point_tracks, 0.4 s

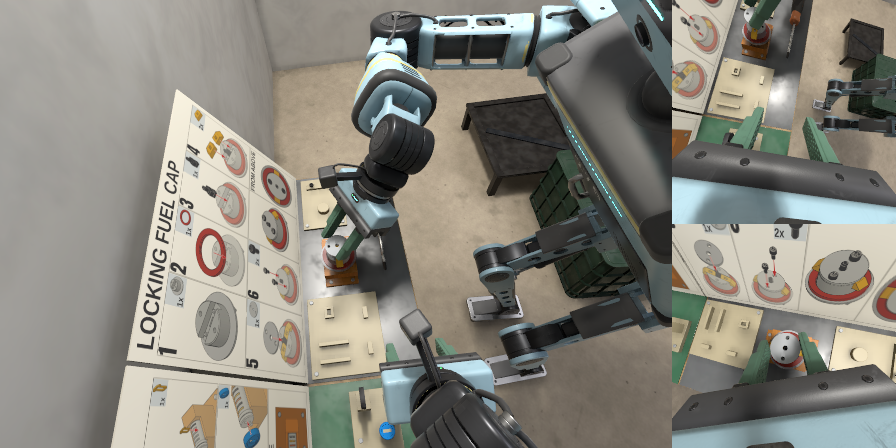R 0 32 652, -44 69 58, -50 -72 48, 40. L 107 169 502, 1 -6 100, 99 -12 -2, 56. Base. Camera 649, -7 -52 -85
0: (369.3, 190.0, 0.583)
1: (344.2, 254.7, 0.637)
2: (326.6, 228.7, 0.666)
10: (439.5, 397.4, 0.382)
11: (443.8, 346.8, 0.501)
12: (387.1, 353.3, 0.503)
base: (0.000, 0.000, 0.000)

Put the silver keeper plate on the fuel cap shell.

0: (369.7, 190.6, 0.585)
1: (342.2, 251.4, 0.643)
2: (329.3, 232.3, 0.664)
10: (439.4, 397.1, 0.382)
11: (443.8, 346.6, 0.501)
12: (387.1, 353.1, 0.503)
